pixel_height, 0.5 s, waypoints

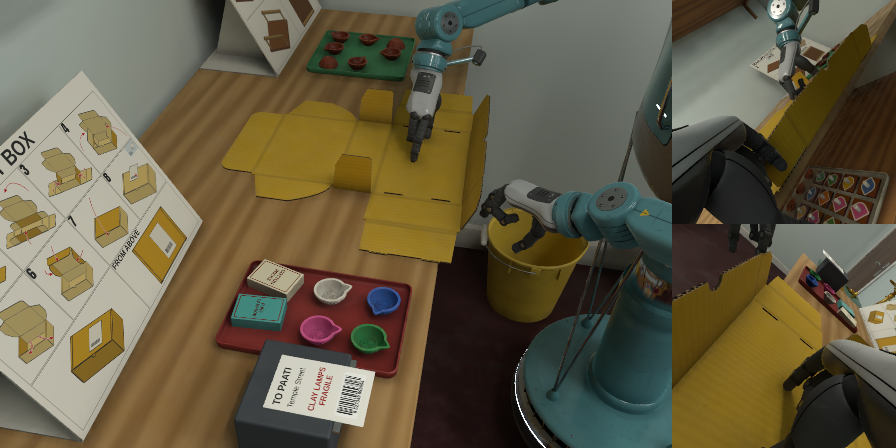R 166 683 1075, 0 100 0, -38 0 -93, 48, tips 15 4 125, 15 91 126, 6 44 73. L 268 675 810, -28 91 29, 63 40 -67, 40, tips 15 -9 125, 15 -84 125, 6 -44 74. Base. Camera 700, 0 64 77, 100 0 0

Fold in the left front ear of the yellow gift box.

R421148002503500498505t500496500i501501500m500500500 L498236006502495502499i500500500m500500501 B500500500
